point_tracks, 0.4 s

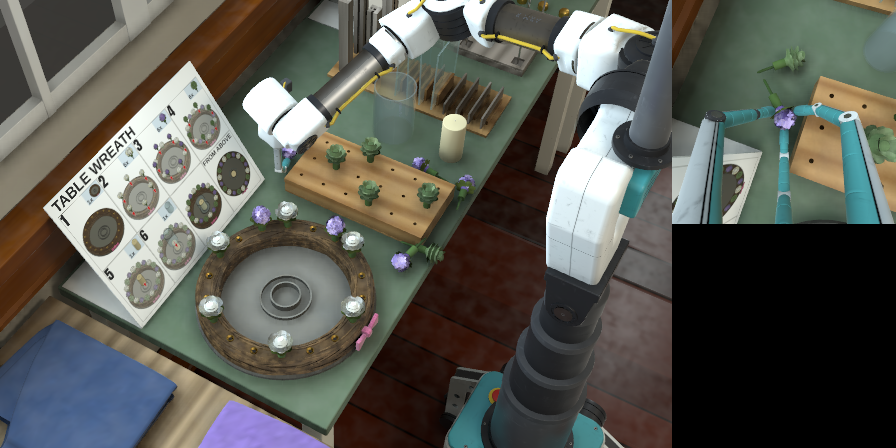R -99 -156 1917, 7 19 98, 76 62 -17, 34, tips 0 -22 198, 20 12 199, -20 12 199. Base. Camera 2229, -1 -62 -78
0: (280.8, 131.9, 1.799)
1: (278.3, 140.7, 1.921)
2: (297.5, 156.3, 1.912)
3: (0.000, -0.022, 0.198)
4: (0.020, 0.012, 0.199)
5: (-0.020, 0.012, 0.199)
base: (0.000, 0.000, 0.000)

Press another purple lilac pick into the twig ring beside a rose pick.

0: (276.1, 117.4, 1.700)
1: (281.3, 146.5, 1.813)
2: (295.7, 156.2, 1.798)
3: (0.000, -0.006, 0.194)
4: (-0.002, 0.000, 0.191)
5: (0.001, 0.000, 0.191)
